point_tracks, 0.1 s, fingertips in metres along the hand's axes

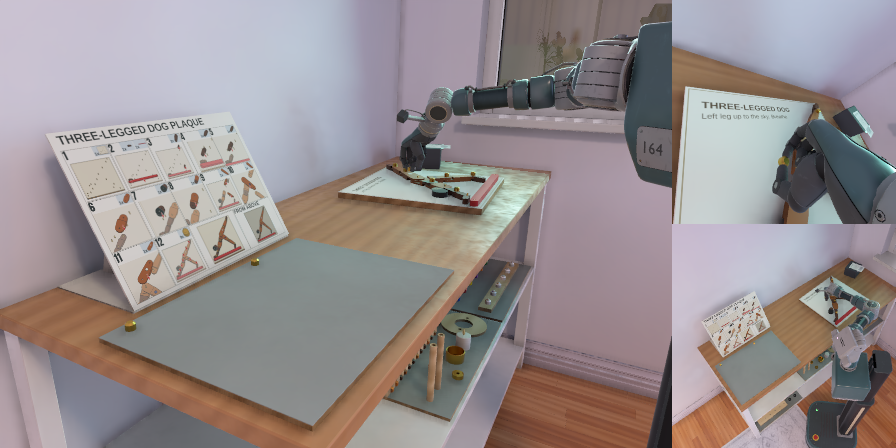R 216 -149 1444, -1 95 30, -38 -28 88, 3, tips 18 33 106, 19 59 108, 6 44 64, -10 41 58, -22 41 52. Base. Camera 368, 0 -95 -31
0: (412.1, 129.2, 1.408)
1: (412.0, 172.0, 1.434)
2: (407.8, 170.5, 1.454)
3 thumb: (0.018, 0.033, 0.106)
4 index: (0.019, 0.059, 0.108)
5 middle: (0.006, 0.044, 0.064)
6 ring: (-0.010, 0.041, 0.058)
7 little: (-0.022, 0.041, 0.052)
base: (0.000, 0.000, 0.000)

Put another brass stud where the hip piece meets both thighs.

0: (417.5, 128.4, 1.461)
1: (416.8, 169.7, 1.490)
2: (413.6, 168.3, 1.508)
3 thumb: (0.018, 0.037, 0.104)
4 index: (0.019, 0.055, 0.106)
5 middle: (0.006, 0.045, 0.064)
6 ring: (-0.010, 0.042, 0.058)
7 little: (-0.021, 0.041, 0.053)
